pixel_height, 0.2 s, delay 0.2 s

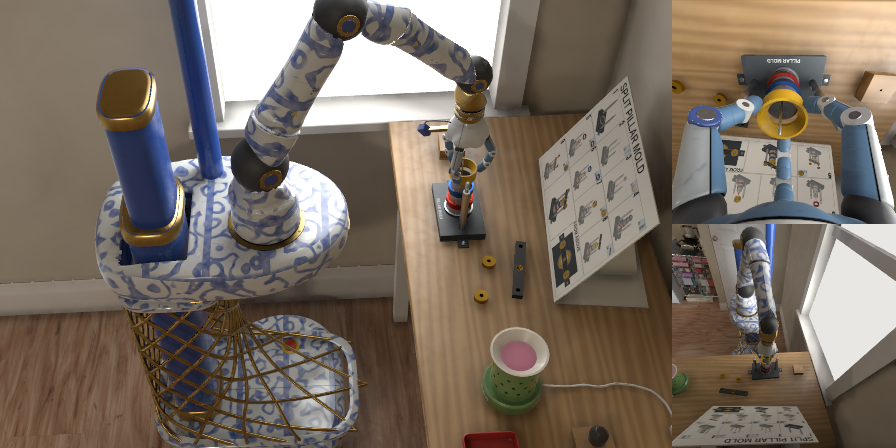R 245 1390 1371, 1 100 -1, 45 0 89, 52, tips 0 -35 146, 29 16 146, -30 17 146. Base. Camera 1537, -2 75 66, 100 2 0

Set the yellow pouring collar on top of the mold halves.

R462169138500500500485t500510497i487492495m513492495 B500500500
